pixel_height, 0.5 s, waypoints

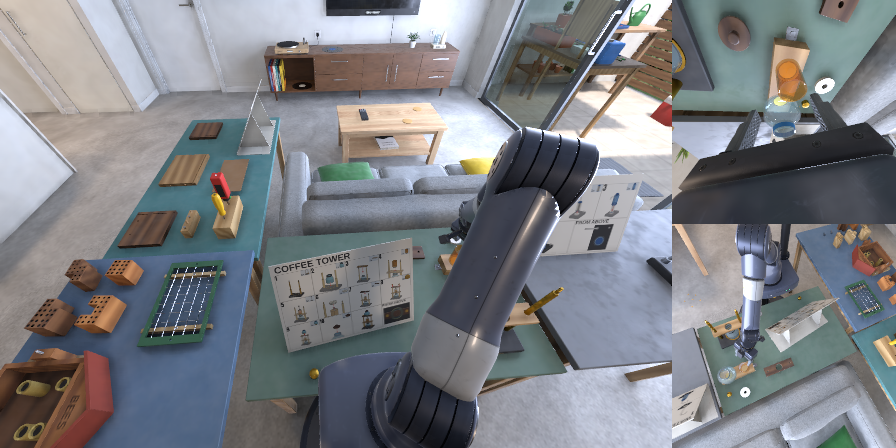R 439 672 496, 34 92 20, -51 0 86, 74. Base. Camera 845, 0 75 66, 100 0 0

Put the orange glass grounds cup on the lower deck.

R461252094501497496500 B500500500
